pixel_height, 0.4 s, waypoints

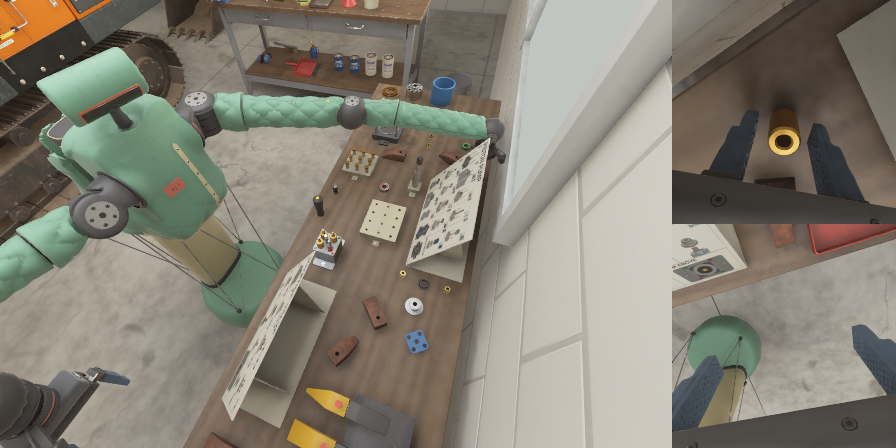R -499 625 18, 0 100 1, -42 0 -91, 110. L 489 953 867, -1 100 0, -92 -1 -39, 43. Base. Camera 984, -7 83 56, 100 8 0

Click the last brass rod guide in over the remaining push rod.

R096412359500500500500 L472171029500499500460 B500500500
